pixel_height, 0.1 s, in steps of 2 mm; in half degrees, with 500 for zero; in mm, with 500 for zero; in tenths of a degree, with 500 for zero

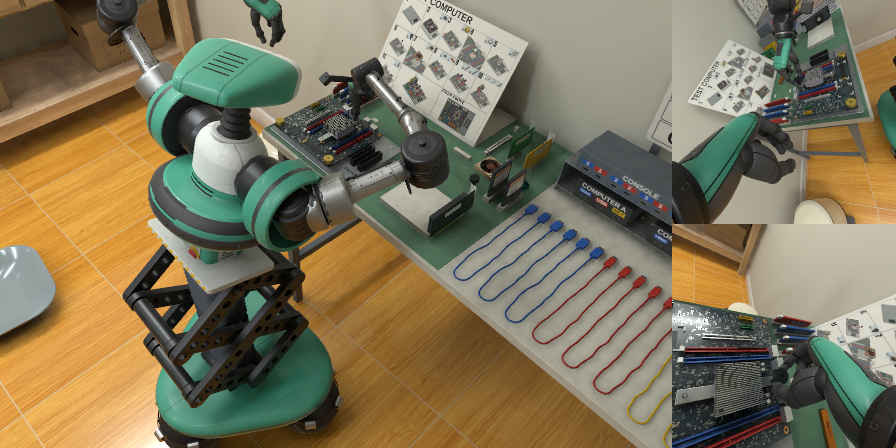R 47 1048 1376, 0 100 0, -6 0 100, 6, tips 15 34 124, 16 66 125, 6 44 68, -10 40 60, -21 40 54. L -199 939 1565, 1 100 1, -94 1 34, 13, tips 15 -33 125, 24 -61 126, 7 -61 126, -10 -41 66, -21 -39 59. Base. Camera 1964, -1 74 67, 100 1 0

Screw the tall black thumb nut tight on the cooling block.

R354110458500552500494t501513495i502485496m500500498r500500499l500500498 L267039512500500500501t500500500i500500500m500501500r500500500l500500500 B500500500
